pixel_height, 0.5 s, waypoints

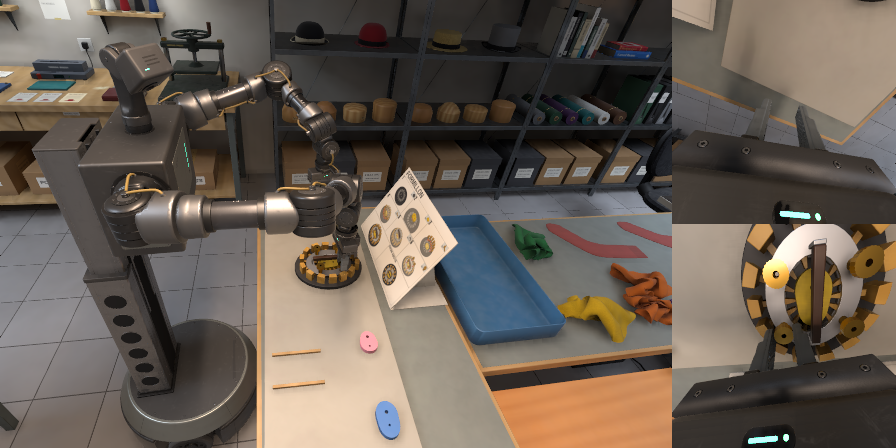R 77 831 871, 0 100 0, -29 0 96, 25. L 4 777 1169, 0 100 0, -93 0 -37, 35. Base. Camera 904, 4 61 79, 100 -7 0

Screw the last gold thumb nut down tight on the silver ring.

R341262073500500500515 L322196126 B500500500
